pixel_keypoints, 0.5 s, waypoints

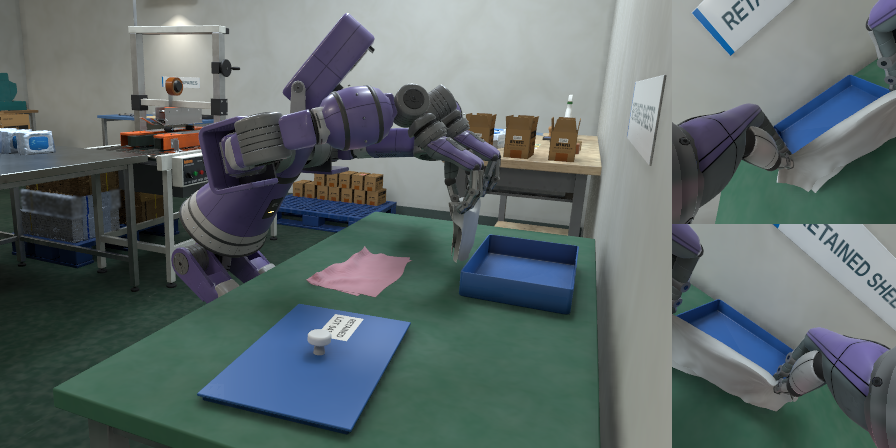R 250 -36 1106, 4 98 21, 91 5 -41, 0, tips 14 36 126, 23 48 125, 3 48 126, -13 47 122. L 327 -74 1272, 4 98 21, -91 -5 40, 0, tips 14 -37 126, 17 -49 125, 4 -47 126, -13 -47 122. Base. Camera 386, 3 -97 -24

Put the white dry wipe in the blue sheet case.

R660448491660540486671538486t503530488i496486493m502492496r500501500 L674429493674509488683508488t503471489i502514495m500507496r500499500 B500500500
